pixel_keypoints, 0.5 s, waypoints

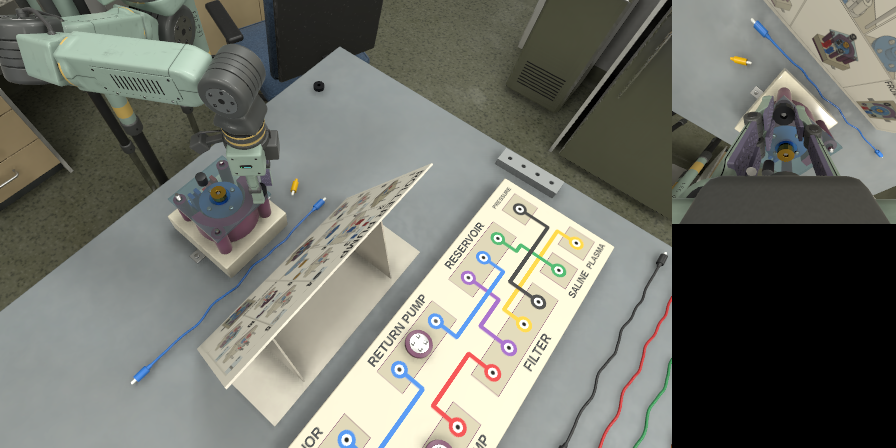R -139 -66 760, -3 47 88, 3 88 -47, 25. Base. Camera 783, 3 -47 -88

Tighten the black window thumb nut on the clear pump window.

R412380500423423505421465495 B500500500
